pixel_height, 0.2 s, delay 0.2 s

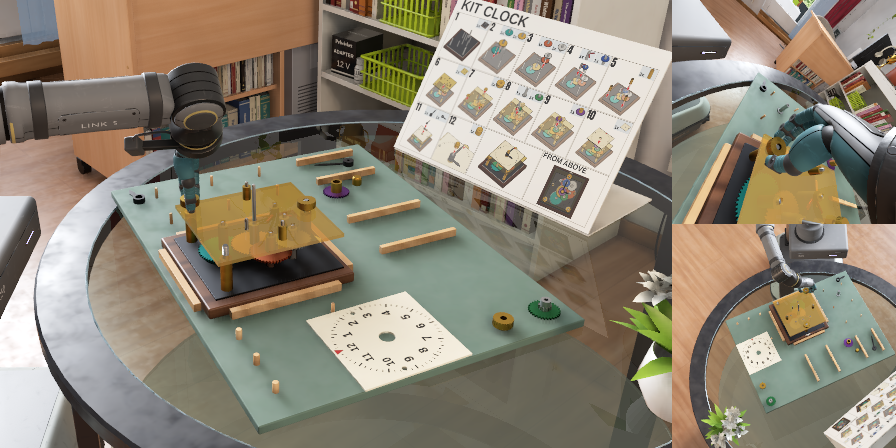R -186 550 1042, 0 100 0, -17 0 98, 23, tips 13 20 104, 20 56 105, 5 55 105. Base. Camera 649, 1 49 87, 100 -3 0

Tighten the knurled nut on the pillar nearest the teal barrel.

R189196100501592500481t501520495i499492497m500492496
